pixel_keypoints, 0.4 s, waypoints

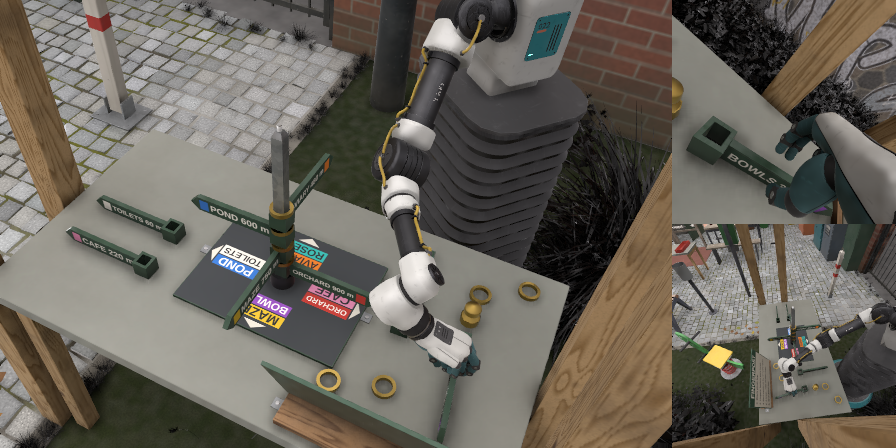R 229 280 1291, 11 71 70, 95 13 -28, 37, tips 15 21 124, 24 73 125, 6 73 126, -10 40 66, -21 39 59. Base. Camera 1187, 4 -68 -73

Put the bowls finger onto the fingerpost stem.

R614669518597717518628726517t500500500i500500500m500501499r500501500l500500499 B500500500
